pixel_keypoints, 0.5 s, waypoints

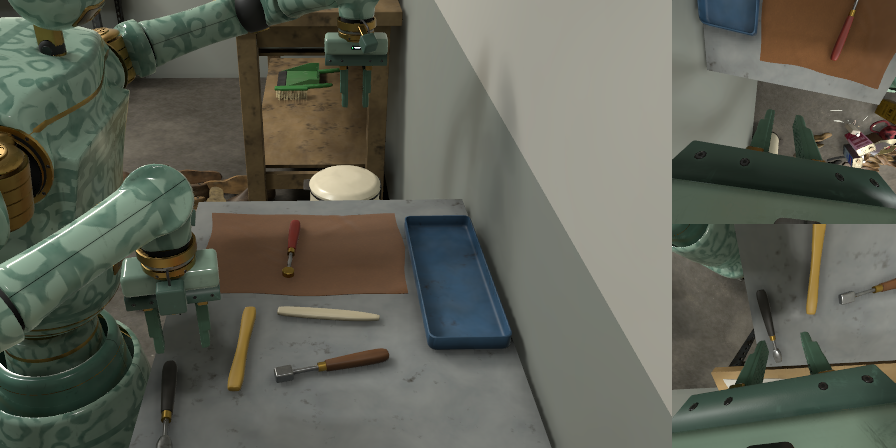R -198 147 863, 0 84 54, 98 -11 16, 46. L 36 -233 1261, 0 85 53, -100 0 0, 27. Base. Camera 704, 0 -84 -54

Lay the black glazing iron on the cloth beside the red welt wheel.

R304599429292722433345711435 L519220500 B500500500
